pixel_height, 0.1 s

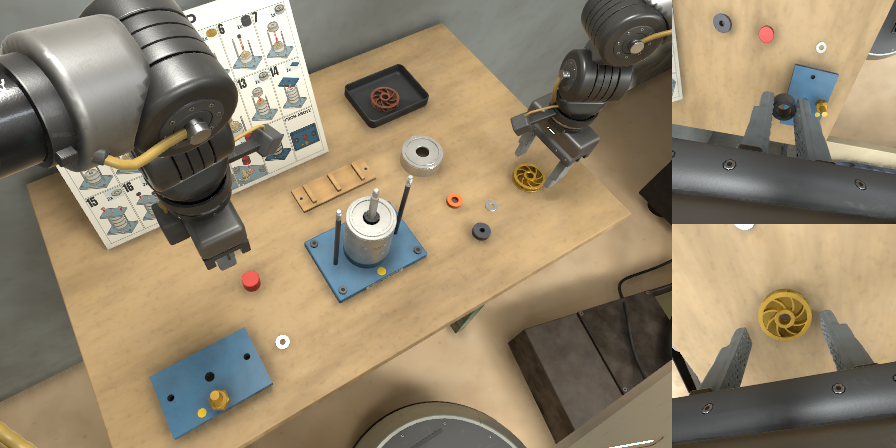R 374 691 515, 0 100 0, -50 0 87, 67. L -120 515 254, 0 100 0, 50 0 -87, 21. Camera 739, 2 87 49, 100 -3 0

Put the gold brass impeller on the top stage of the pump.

R536164049500499500507 L220248224500500500489
